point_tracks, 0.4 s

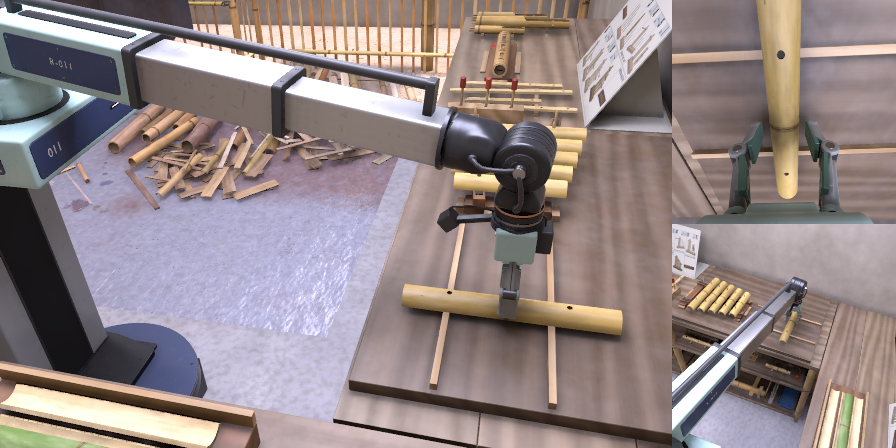R 252 104 897, 6 82 56, 26 -56 79, 54. Camera 670, -6 -83 -56
0: (515.7, 226.4, 0.830)
1: (506.3, 310.9, 0.868)
2: (508.5, 278.0, 0.927)

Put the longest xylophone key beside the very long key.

0: (514.0, 239.0, 0.842)
1: (504.9, 321.8, 0.880)
2: (507.2, 288.6, 0.938)
